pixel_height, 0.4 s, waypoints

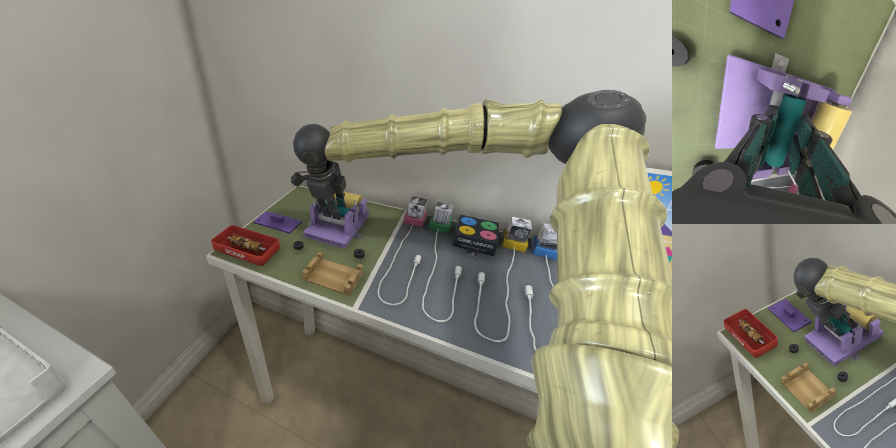R -6 418 699, 18 91 38, 39 -42 82, 25. Base. Head -25 34. Camera 496, 0 56 83, 100 0 0

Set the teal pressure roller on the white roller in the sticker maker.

R333208074500500500475 E500500
